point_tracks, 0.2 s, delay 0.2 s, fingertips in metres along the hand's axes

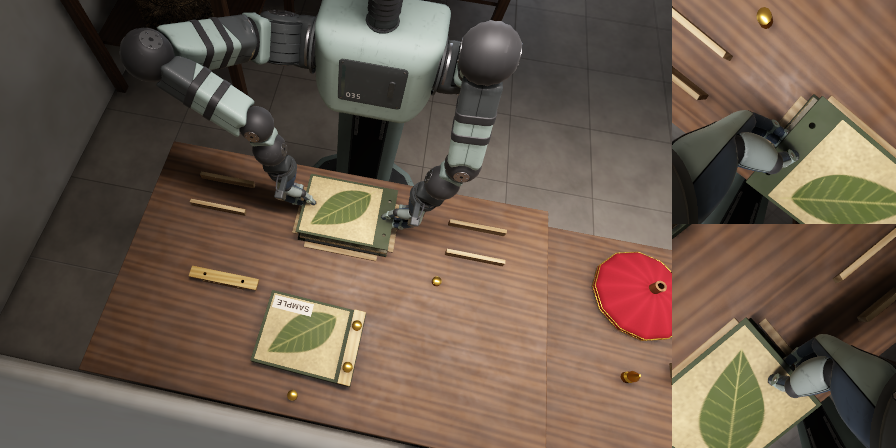R -62 -52 1081, 77 40 49, -60 21 77, 0, tips 13 32 104, 13 50 105, 6 38 52, -8 36 47. L 121 -13 1068, -82 9 57, -55 -45 -71, 3, tips 12 -33 104, 20 -50 105, 5 -48 106, -8 -36 47. Base. Camera 1020, 2 -40 -91
0: (267.1, 179.1, 1.022)
1: (311.5, 200.5, 1.073)
2: (306.9, 202.6, 1.089)
3 thumb: (0.013, 0.032, 0.104)
4 index: (0.013, 0.050, 0.105)
5 middle: (0.006, 0.038, 0.052)
6 ring: (-0.008, 0.036, 0.047)
10: (433.4, 212.3, 0.999)
11: (383.7, 215.2, 1.059)
12: (388.2, 219.6, 1.076)
13 thumb: (0.012, -0.033, 0.104)
14 index: (0.020, -0.050, 0.105)
15 middle: (0.005, -0.048, 0.106)
16 ring: (-0.008, -0.036, 0.047)
base: (0.000, 0.000, 0.000)

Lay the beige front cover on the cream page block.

0: (267.3, 179.5, 1.024)
1: (311.4, 201.0, 1.076)
2: (306.7, 203.1, 1.091)
3 thumb: (0.015, 0.044, 0.100)
4 index: (0.014, 0.041, 0.102)
10: (433.5, 212.5, 1.001)
11: (384.3, 215.7, 1.063)
12: (388.2, 219.5, 1.077)
13 thumb: (0.014, -0.043, 0.099)
14 index: (0.019, -0.046, 0.104)
15 middle: (0.004, -0.041, 0.102)
